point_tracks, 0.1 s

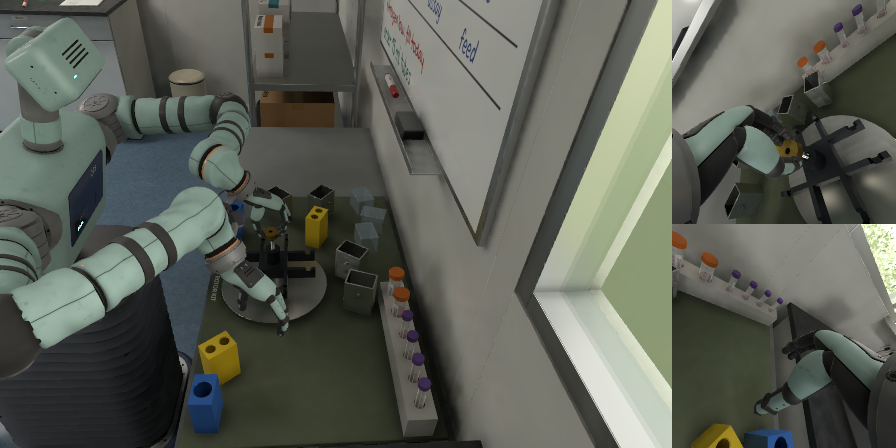R -123 155 777, -4 79 61, 85 35 -39, 73, tips 12 -4 105, 17 82 106, 4 82 105. L -139 17 988, -4 79 61, -95 17 -27, 24, tips 13 -20 104, 19 -56 105, 4 -58 104. Base. Camera 801, 4 -79 -61
0: (257.3, 262.3, 0.704)
1: (240.2, 303.5, 0.795)
2: (284.1, 326.9, 0.759)
3: (0.012, -0.004, 0.105)
4: (0.017, 0.082, 0.106)
5: (0.004, 0.082, 0.105)
10: (267.2, 183.4, 0.915)
11: (260.0, 232.6, 0.982)
12: (280.4, 229.0, 0.994)
13: (0.013, -0.020, 0.104)
14: (0.019, -0.056, 0.105)
15: (0.004, -0.058, 0.104)
base: (0.000, 0.000, 0.000)

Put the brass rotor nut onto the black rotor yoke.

0: (257.2, 262.5, 0.704)
1: (240.0, 303.5, 0.795)
2: (284.2, 327.1, 0.759)
10: (268.4, 184.2, 0.914)
11: (264.0, 232.5, 0.984)
12: (277.5, 230.1, 0.992)
13: (0.015, -0.040, 0.098)
14: (0.017, -0.044, 0.101)
15: (0.004, -0.051, 0.102)
